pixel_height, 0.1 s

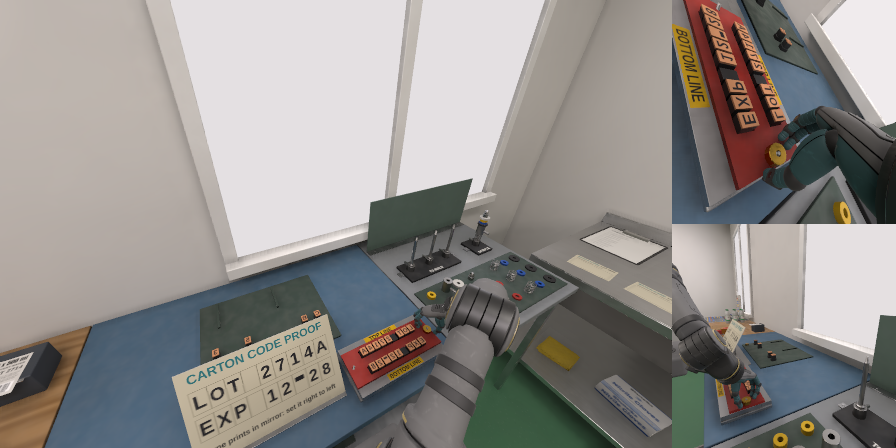R 291 698 506, -1 100 0, -85 -1 53, 37, tips 11 14 104, 18 66 104, 4 62 104. Base. Head -26 31. Camera 742, 0 52 86, 100 0 0

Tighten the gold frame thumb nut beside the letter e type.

R426327043500501500505t501500501i500509501m500503501 B500500500
